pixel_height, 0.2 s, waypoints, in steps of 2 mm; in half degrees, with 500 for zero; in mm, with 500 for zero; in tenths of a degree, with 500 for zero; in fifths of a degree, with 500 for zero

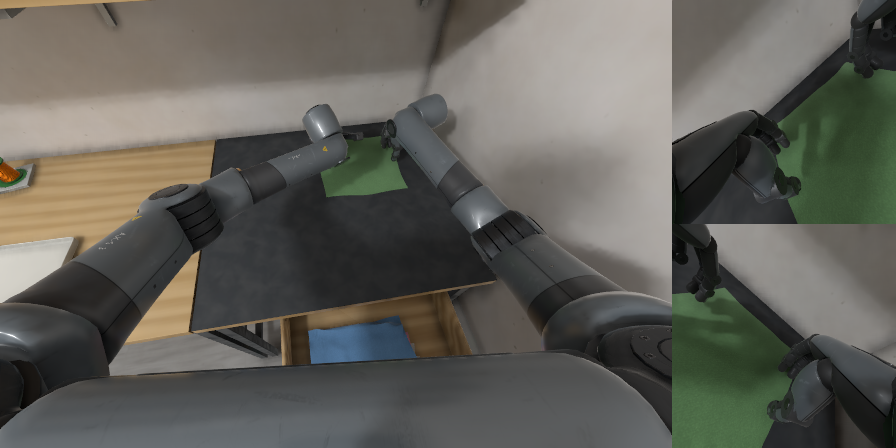R 174 555 637, 0 100 -1, -24 1 97, 45, tips 16 16 124, 26 78 125, 6 78 124, -13 41 67. L -23 556 606, 0 100 0, 7 0 -100, 45, tips 17 -16 123, 26 -78 125, 6 -78 124, -13 -40 66. Base. Head -3 57. Camera 1389, 0 84 54, 100 0 0

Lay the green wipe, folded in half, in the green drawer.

R389153409501499501500t500501500i500500500m500499501r500500500 L328159409500500500499t500500500i500500500m500501500r500500500 B501500500
